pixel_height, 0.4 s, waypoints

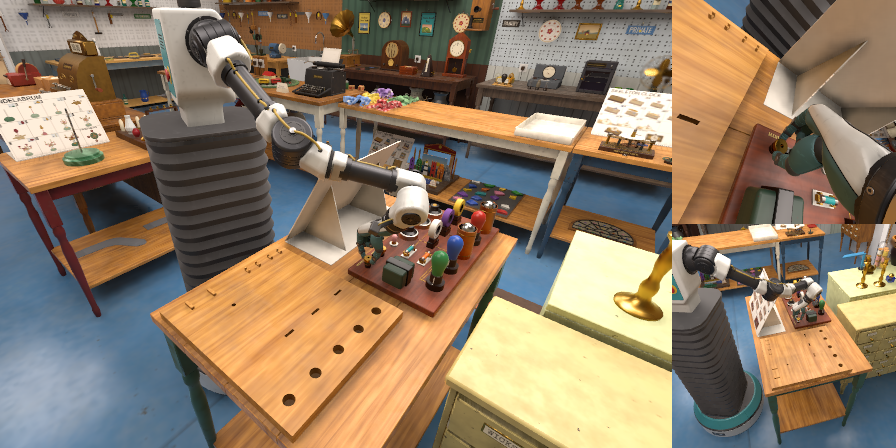R 99 564 763, 0 100 0, -66 0 75, 9, tips 16 31 124, 16 65 126, 7 45 63, -10 43 56, -22 42 51. Base. Camera 597, 1 51 86, 100 -1 0

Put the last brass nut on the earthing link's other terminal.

R368256032500500500504t490498500i510502500m500500503r500499503l501499503
